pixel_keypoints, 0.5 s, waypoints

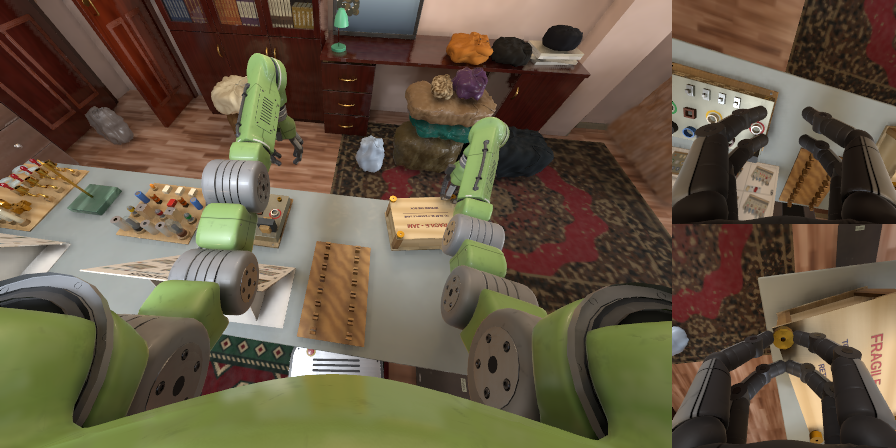R 403 -103 807, 0 52 85, -23 83 -51, 17, tips 19 -17 146, 18 16 146, -18 7 142, -18 -4 142. L -164 -222 751, 0 52 85, 99 -10 5, 38, tips 19 27 147, 18 -27 147, -18 -27 146, -18 27 146. Base. Camera 747, 0 -52 -85

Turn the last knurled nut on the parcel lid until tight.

R629415510616451498610452520t500515494i500477490m500489495r500510495 L442352499460399500440401500t500500500i500499500m500500500r500499500 B500500500
